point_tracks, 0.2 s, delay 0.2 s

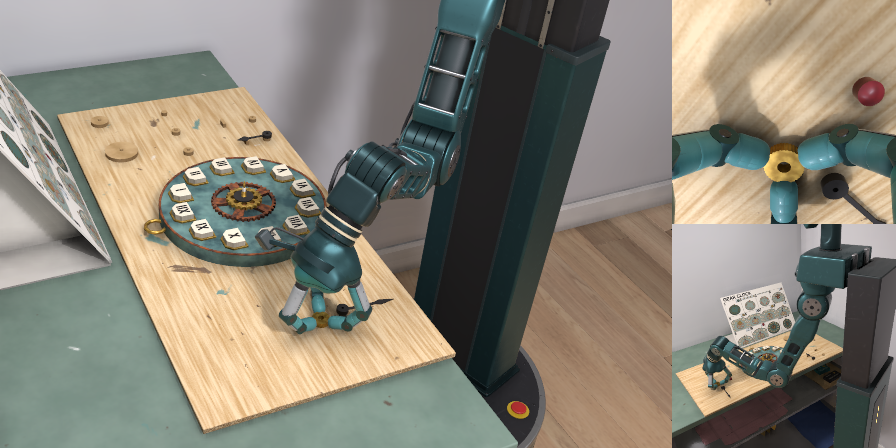R -22 141 1286, -8 80 59, 76 -33 55, 22, tips 0 -19 136, 17 10 136, -16 9 136. Base. Camera 889, 9 -80 -60
0: (326.2, 256.5, 1.215)
1: (308.3, 328.0, 1.275)
2: (330.9, 316.4, 1.298)
3: (0.000, -0.019, 0.136)
4: (0.017, 0.010, 0.136)
5: (-0.016, 0.009, 0.136)
base: (0.000, 0.000, 0.000)

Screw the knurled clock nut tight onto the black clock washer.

0: (326.2, 255.2, 1.214)
1: (312.2, 324.8, 1.277)
2: (326.8, 317.3, 1.292)
3: (0.000, -0.017, 0.135)
4: (0.013, 0.007, 0.134)
5: (-0.013, 0.007, 0.135)
